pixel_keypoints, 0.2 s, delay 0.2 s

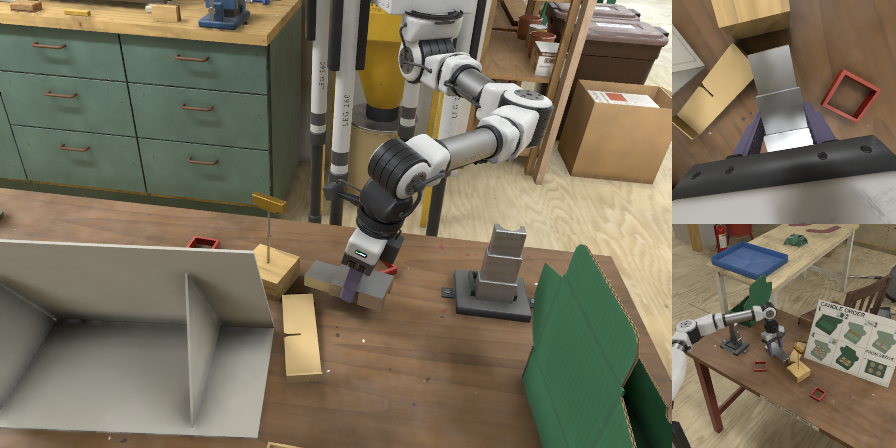R 30 93 863, -24 75 61, 37 -51 77, 52. Base. Camera 609, 5 -83 -56

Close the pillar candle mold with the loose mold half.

R564534445529626468555599449
